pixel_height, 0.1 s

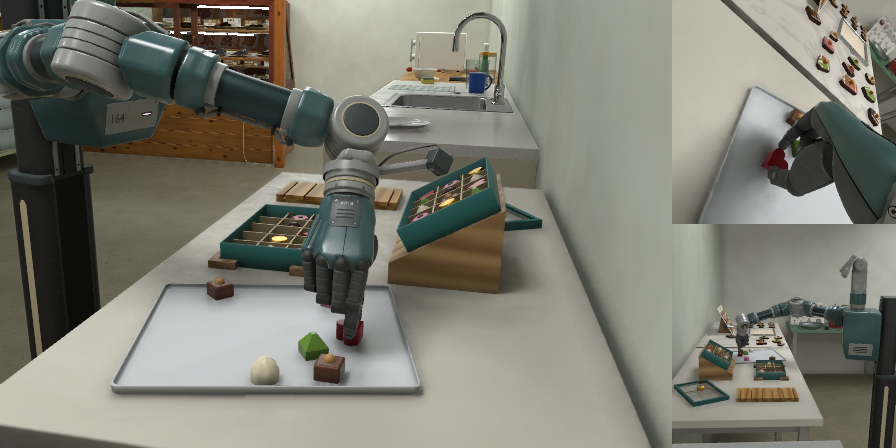R 27 319 692, 0 100 0, -14 0 -99, 14, tips 15 25 125, 15 65 126, 6 44 70, -10 40 62, -21 39 56. Base. Camera 352, 1 29 96, 100 -3 0

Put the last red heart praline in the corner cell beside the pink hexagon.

R352311041500500500486t500505499i500495499m500500498r500501499l500501499
